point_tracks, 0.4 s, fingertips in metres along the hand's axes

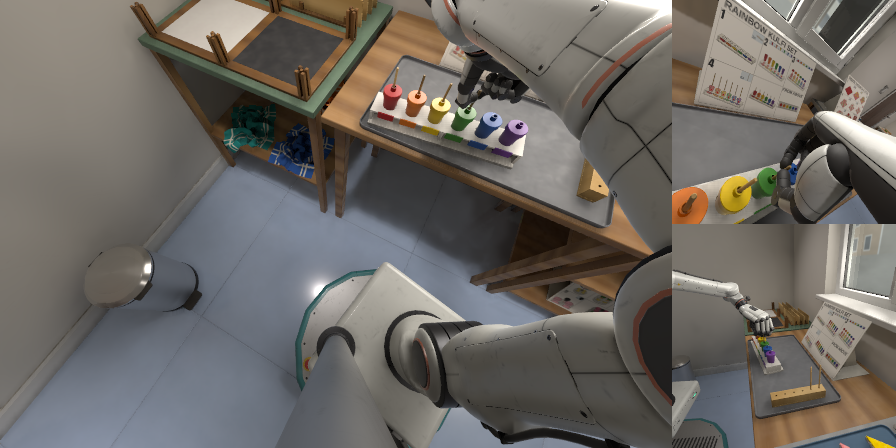R 323 -283 567, 12 31 94, 91 -40 2, 0, tips 25 54 154, 27 77 157, 9 62 95, -14 59 85, -30 58 77. Base. Camera 550, 0 -37 -93
0: (501.6, 49.4, 0.454)
1: (470.8, 102.0, 0.567)
2: (478.6, 98.6, 0.567)
3 thumb: (0.025, 0.054, 0.154)
4 index: (0.027, 0.077, 0.157)
5 middle: (0.009, 0.062, 0.095)
6 ring: (-0.014, 0.059, 0.085)
7 little: (-0.030, 0.058, 0.077)
base: (0.000, 0.000, 0.000)

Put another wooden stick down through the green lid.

0: (501.2, 50.5, 0.456)
1: (470.5, 102.7, 0.569)
2: (478.3, 99.3, 0.569)
5 middle: (0.009, 0.062, 0.096)
